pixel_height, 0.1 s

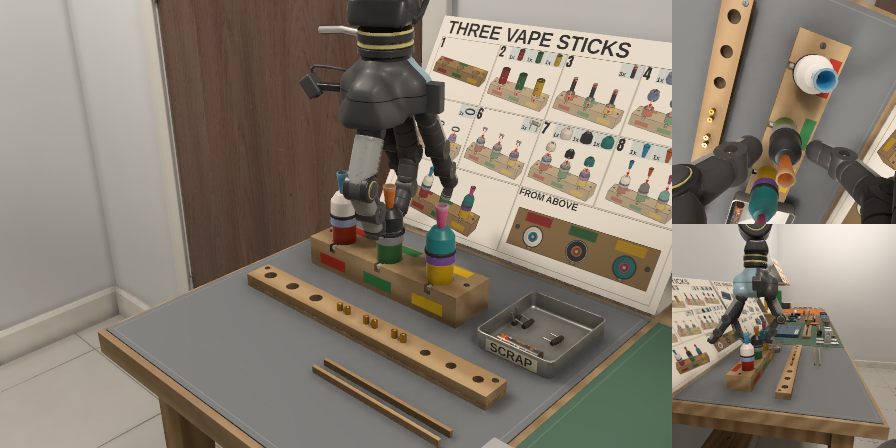R 48 346 795, 1 100 0, 50 -1 87, 40, tips 0 -33 176, 30 111 168, 0 31 178, -30 111 168. Camera 448, -1 42 91, 100 3 0

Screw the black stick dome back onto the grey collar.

R387207102500450500502t500499500i500507495m500501501r500506495
